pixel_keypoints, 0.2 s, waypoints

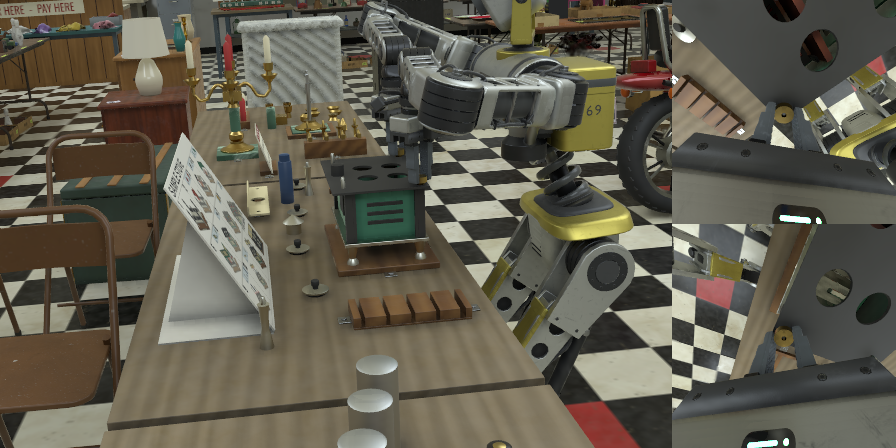R 136 -165 1776, 5 95 31, -73 25 -63, 24. L 160 -93 1559, 6 95 32, 72 -26 64, 24. Base. Camera 596, -6 -95 -32

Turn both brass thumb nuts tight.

R558303500570382502552389498 L581333500592421502573431497 B500500500
